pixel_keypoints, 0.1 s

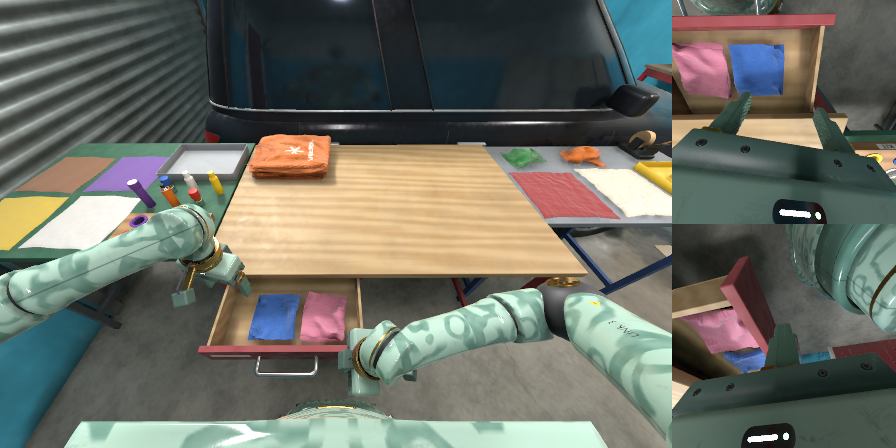R 23 331 519, -31 60 74, 0 78 -62, 0. L -253 146 527, 0 65 76, -97 -18 15, 85. Base. Head 0 49. Camera 1396, 0 -66 -75

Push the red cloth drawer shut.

R527707546507707541507722543 L358544483363578490404597479 B500500500 E500499
